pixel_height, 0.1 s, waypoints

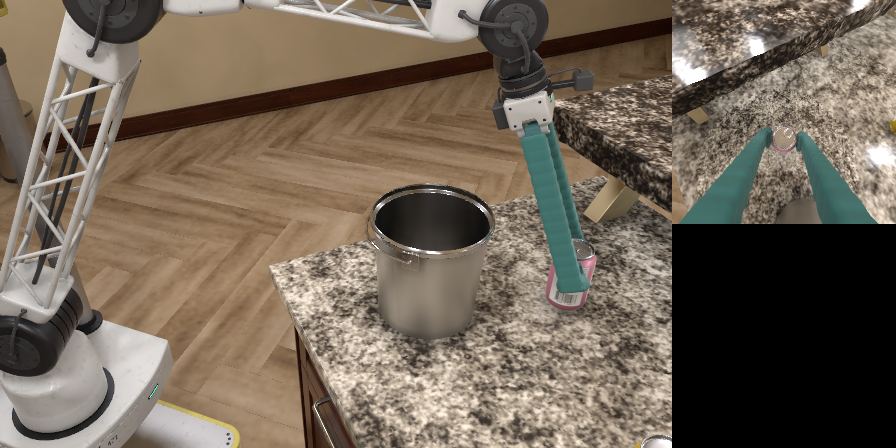R 367 639 786, 35 93 -12, -33 1 -95, 65. Camera 726, -2 58 82, 100 3 0

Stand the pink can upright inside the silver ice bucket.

R570243125499501500491
